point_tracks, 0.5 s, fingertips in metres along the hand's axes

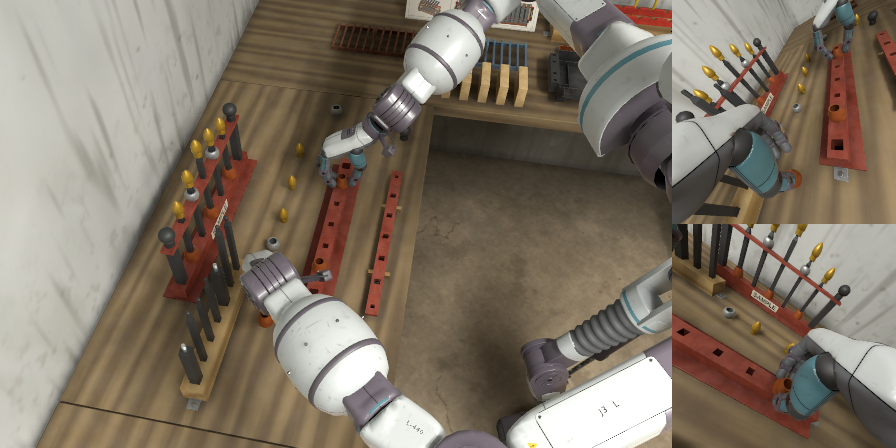R 15 -111 1532, 1 64 77, -98 -14 13, 25, tips 22 35 153, 34 79 154, 9 80 154. L -138 152 1292, 0 64 77, 42 70 -58, 33, tips 21 -32 153, 34 -85 154, 9 -85 154. Camera 1172, 0 -63 -77
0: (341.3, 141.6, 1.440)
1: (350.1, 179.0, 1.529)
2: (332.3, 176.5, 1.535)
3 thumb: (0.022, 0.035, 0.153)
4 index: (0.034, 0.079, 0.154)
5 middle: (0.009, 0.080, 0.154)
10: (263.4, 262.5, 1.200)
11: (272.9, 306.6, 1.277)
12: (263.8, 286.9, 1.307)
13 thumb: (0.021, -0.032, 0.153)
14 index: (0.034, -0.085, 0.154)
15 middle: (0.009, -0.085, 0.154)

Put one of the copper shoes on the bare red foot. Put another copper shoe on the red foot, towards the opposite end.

0: (341.1, 141.4, 1.440)
1: (347.0, 178.4, 1.530)
2: (335.1, 176.7, 1.534)
3 thumb: (0.023, 0.054, 0.148)
4 index: (0.032, 0.070, 0.152)
5 middle: (0.009, 0.071, 0.151)
10: (256.5, 267.7, 1.194)
11: (265.1, 311.9, 1.271)
12: (258.7, 291.1, 1.303)
14 index: (0.034, -0.084, 0.154)
15 middle: (0.009, -0.084, 0.154)
